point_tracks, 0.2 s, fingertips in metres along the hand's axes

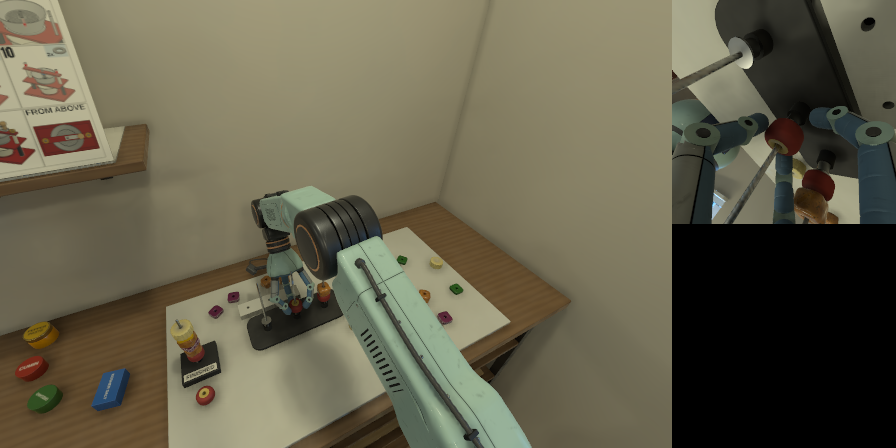R -107 210 748, 23 96 13, 59 -25 77, 43, tips 0 -25 146, 31 18 147, -24 14 147. Base. Camera 695, 0 -79 -61
0: (282.1, 260.0, 0.732)
1: (285.1, 309.4, 0.723)
2: (302.2, 298.2, 0.772)
3 thumb: (0.000, -0.025, 0.146)
4 index: (0.031, 0.018, 0.147)
5 middle: (-0.024, 0.014, 0.147)
base: (0.000, 0.000, 0.000)

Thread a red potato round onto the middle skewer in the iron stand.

0: (281.4, 256.1, 0.723)
1: (280.6, 308.5, 0.705)
2: (305.1, 292.7, 0.773)
3 thumb: (0.000, -0.041, 0.146)
4 index: (0.038, 0.022, 0.147)
5 middle: (-0.036, 0.021, 0.147)
